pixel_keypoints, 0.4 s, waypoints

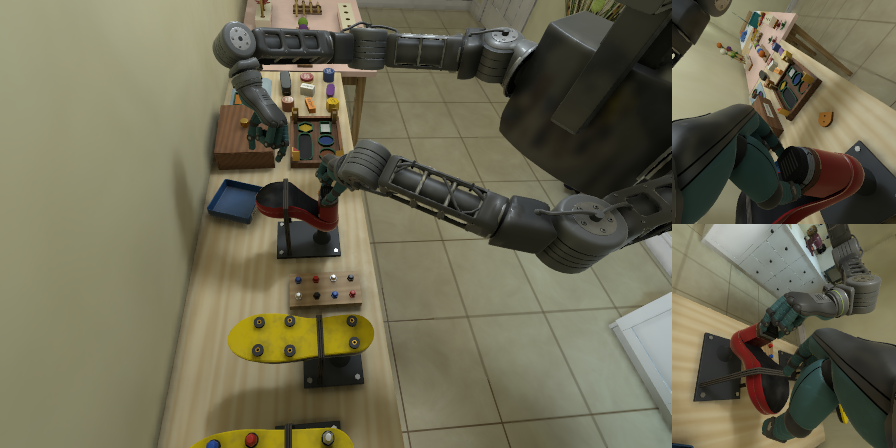R -164 -172 785, -25 81 52, 86 44 -27, 39, tips 15 9 124, 16 84 125, 6 43 74, -10 40 67. L -26 -76 811, -44 56 70, 8 80 -59, 21, tips 15 -22 124, 15 -72 125, 6 -44 67, -10 -40 59. Base. Camera 804, 6 -60 -80

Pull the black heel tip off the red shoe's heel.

R437312500420383499438395501t500500500i500500500m500500500r500500500 L512396494489454500488442489t505457482i508542480m500499496r500499497 B500500500
